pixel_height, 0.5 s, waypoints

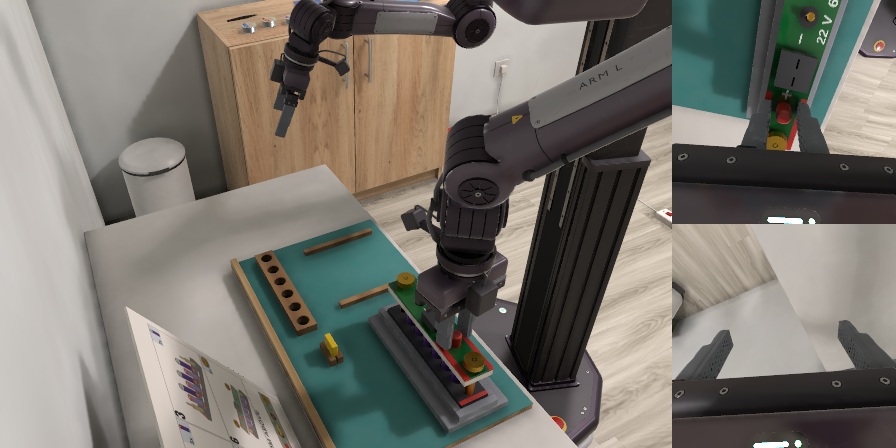R -136 564 1094, -37 93 -4, 11 0 -99, 110. L 138 599 526, 0 100 0, 83 0 56, 26. Base. Camera 717, -2 61 79, 100 3 0

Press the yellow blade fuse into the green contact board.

R279116153 L446316145499502500500 B500500500
